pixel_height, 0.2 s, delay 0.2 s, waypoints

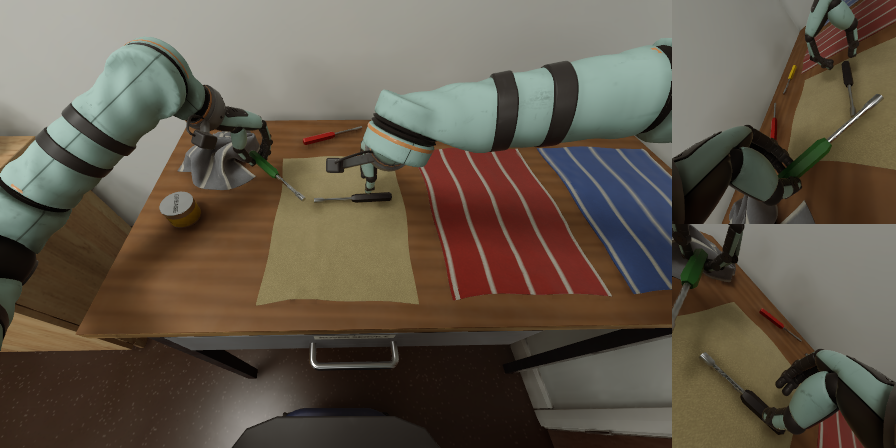R 59 346 349, 0 100 0, -3 0 100, 26, tips 13 20 104, 17 59 105, 4 59 105. L -151 333 398, 0 100 0, -67 0 -74, 12, tips 13 -28 104, 18 -52 105, 3 -53 104. Base. Head 0 39. Camera 523, 0 81 59, 100 0 0

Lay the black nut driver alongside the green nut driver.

R385172197500502500501t500499500i500500500m500501500 L269162185501477500489t503482493i499511496m500505498 B500500500
